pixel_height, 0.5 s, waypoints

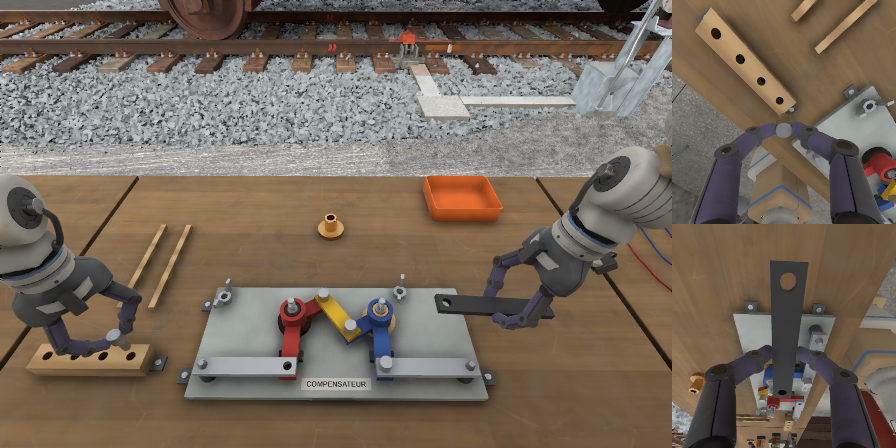R 242 428 255, -29 96 1, -1 0 -100, 21, tips 0 -19 145, 0 19 146. L -318 435 210, 1 100 0, 64 0 77, 13, tips 0 15 145, 0 -15 146. Base. Head 0 45. Camera 535, 0 71 71, 100 0 0

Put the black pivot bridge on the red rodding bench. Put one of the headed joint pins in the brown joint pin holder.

R512334017500500501485t500523490i500467484 L121348047500497501487t500479490i500530484 B500500500
